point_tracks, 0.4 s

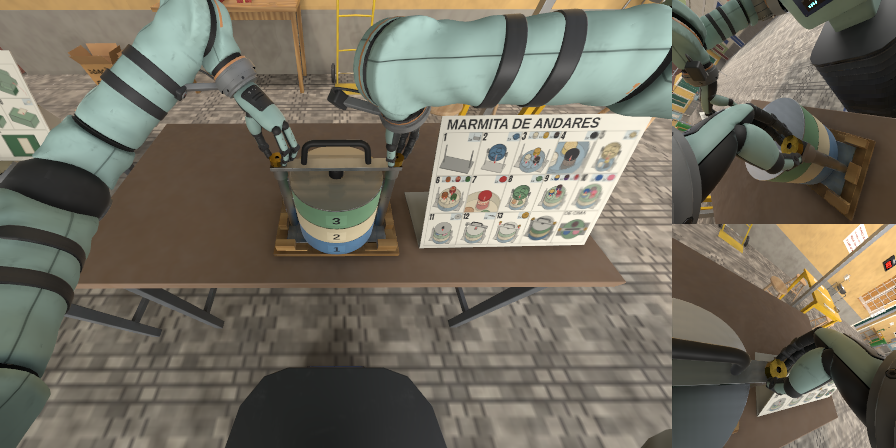R 113 -126 418, 1 58 82, 61 -65 45, 23, tips 12 22 104, 18 58 105, 3 57 105. L -111 -126 419, 0 58 82, -88 -38 27, 23, tips 13 -22 104, 18 -58 106, 3 -56 105. Base. Head 0 43. Camera 504, 0 -57 -82
0: (413.2, 86.7, 0.320)
1: (389.6, 161.7, 0.409)
2: (400.8, 149.8, 0.428)
3: (0.012, 0.022, 0.104)
4: (0.018, 0.058, 0.105)
5: (0.003, 0.057, 0.105)
10: (257.2, 86.4, 0.321)
11: (266.4, 152.0, 0.425)
12: (284.9, 158.9, 0.413)
13: (0.013, -0.022, 0.104)
14: (0.018, -0.058, 0.106)
15: (0.003, -0.056, 0.105)
base: (0.000, 0.000, 0.000)
head: (0.000, 0.750)

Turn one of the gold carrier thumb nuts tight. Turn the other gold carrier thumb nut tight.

0: (412.4, 87.2, 0.320)
1: (392.4, 163.8, 0.406)
2: (397.3, 148.6, 0.431)
3: (0.012, 0.019, 0.104)
4: (0.018, 0.060, 0.105)
5: (0.003, 0.059, 0.105)
10: (257.1, 86.8, 0.321)
11: (263.0, 154.4, 0.421)
12: (287.1, 156.9, 0.418)
13: (0.013, -0.019, 0.105)
14: (0.018, -0.060, 0.106)
15: (0.003, -0.058, 0.105)
